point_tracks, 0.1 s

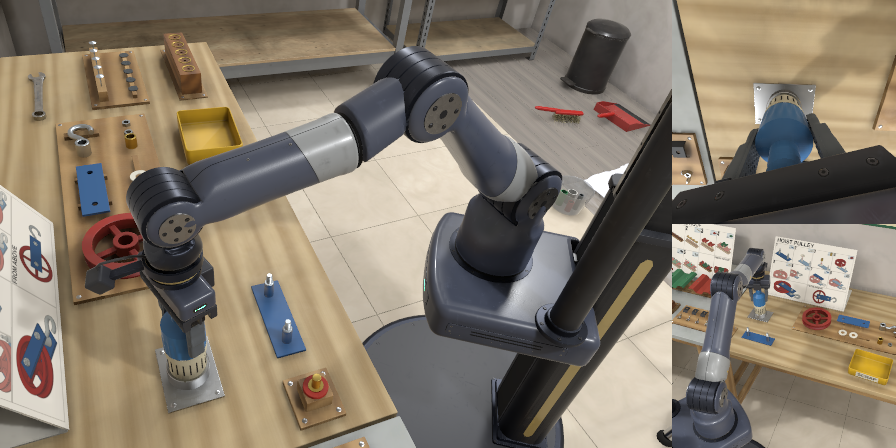R -207 145 758, -10 73 68, -65 -56 51, 57. Base. Camera 1543, 10 -73 -67
0: (173.9, 270.5, 0.677)
1: (197.1, 349.3, 0.739)
2: (167.7, 311.7, 0.778)
base: (0.000, 0.000, 0.000)

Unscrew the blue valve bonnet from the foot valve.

0: (174.4, 270.8, 0.677)
1: (196.9, 346.2, 0.742)
2: (168.8, 315.1, 0.774)
